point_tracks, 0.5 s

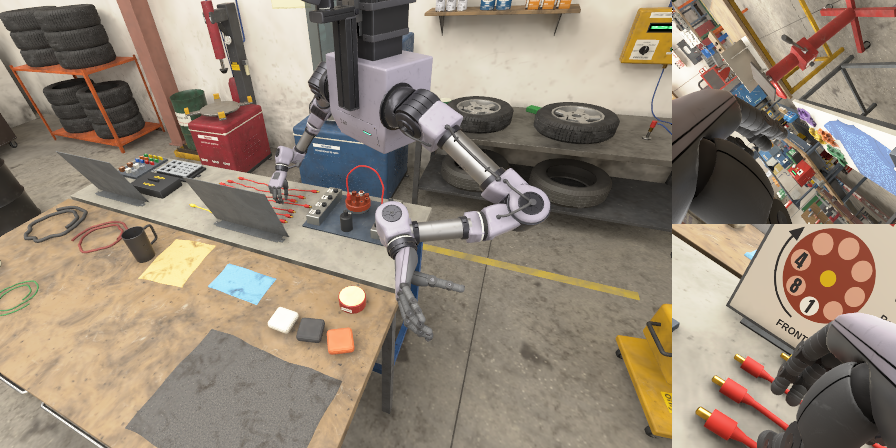R -259 -121 1733, 13 87 47, -40 48 -78, 30, tips 15 24 124, 23 70 125, 5 69 125, -11 40 66, -27 38 59. L 210 170 691, 76 49 -43, 64 -70 32, 96, tips 15 12 123, 26 -105 124, 5 -106 125, -16 -106 122, -40 -102 103. Base. Camera 1019, -8 -79 -61
0: (277.5, 175.7, 1.676)
1: (285.1, 196.3, 1.752)
2: (279.9, 200.7, 1.713)
3: (0.015, 0.024, 0.124)
4: (0.023, 0.070, 0.125)
5: (0.005, 0.069, 0.125)
6: (-0.011, 0.040, 0.066)
7: (-0.027, 0.038, 0.059)
10: (391.4, 275.6, 0.743)
11: (457.3, 287.0, 0.710)
12: (425.5, 333.1, 0.672)
13: (0.015, 0.012, 0.123)
14: (0.026, -0.105, 0.124)
15: (0.005, -0.106, 0.125)
16: (-0.016, -0.106, 0.122)
17: (-0.040, -0.102, 0.103)
base: (0.000, 0.000, 0.000)

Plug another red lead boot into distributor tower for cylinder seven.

0: (274.9, 176.2, 1.682)
1: (285.0, 195.8, 1.759)
2: (279.5, 200.7, 1.723)
6: (-0.012, 0.041, 0.066)
10: (391.5, 275.6, 0.743)
11: (457.4, 287.0, 0.710)
12: (425.7, 333.0, 0.672)
